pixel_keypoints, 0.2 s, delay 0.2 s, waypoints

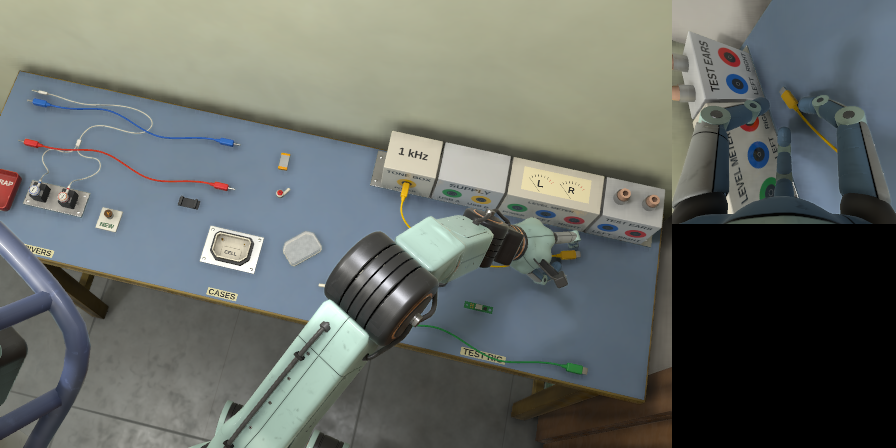R 397 47 1338, 70 10 70, -68 37 63, 39, tips 0 -27 147, 24 14 147, -24 14 147. Base. Camera 1323, 1 -33 -94

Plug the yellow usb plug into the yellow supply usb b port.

R684530499735528499703547501t500501500i500500500m500500500 B500500500
